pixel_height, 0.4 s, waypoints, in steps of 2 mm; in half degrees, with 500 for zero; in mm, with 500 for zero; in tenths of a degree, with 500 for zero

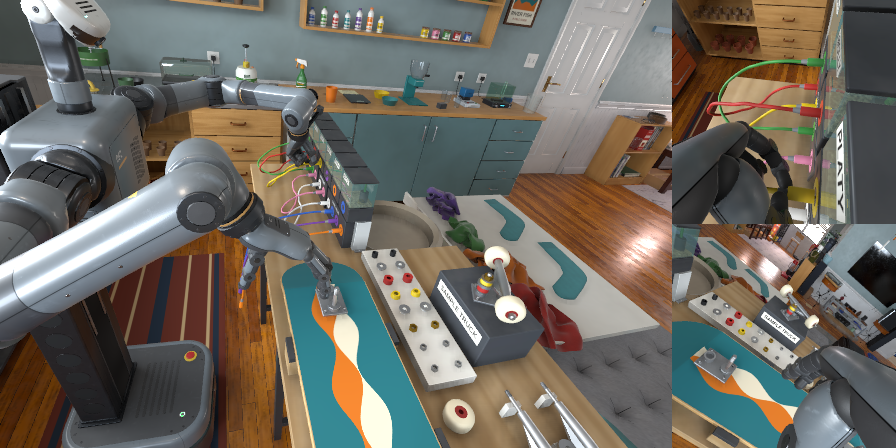R -37 394 407, 0 100 -1, 98 0 21, 96, tips 17 -13 122, 29 106 123, 6 107 125, -18 107 121. L -22 521 1107, 58 81 1, 64 -45 -63, 0, tips 14 -37 107, 24 -52 111, 6 -45 64, -14 -43 57. Base. Camera 1570, 7 56 82, 99 -12 0

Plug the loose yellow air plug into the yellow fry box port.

R284279587500500500500t500500500 L315165524500501499500t505490495i499513491m500500500r500501500 B500500500
